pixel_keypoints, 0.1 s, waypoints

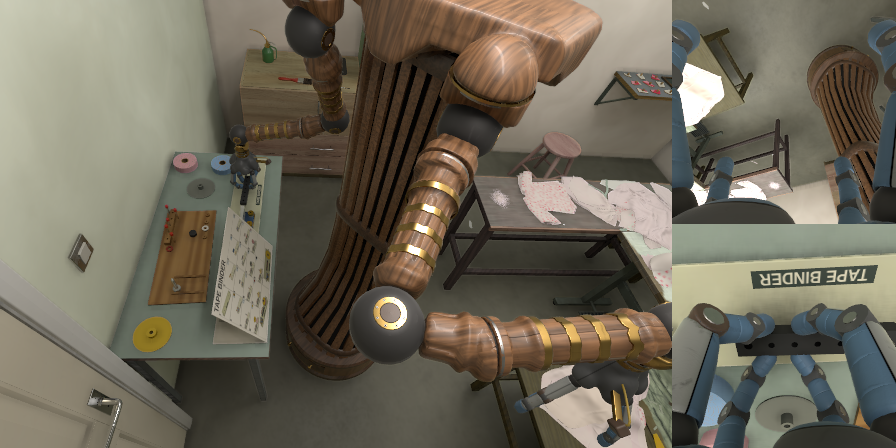R -419 -193 1716, -9 61 79, -71 52 -48, 34, tips 0 -27 177, 26 -2 177, -3 27 177, -28 3 177. L 462 322 742, -10 60 79, -90 28 -32, 195, tips 0 110 179, 110 0 179, 0 -110 179, -110 0 179. Base. Camera 1339, 10 -60 -79

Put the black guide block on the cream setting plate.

R408409501414436499408441504t498518490i478516487m516475485r523483487 L764708500685768501759704499 B500500500
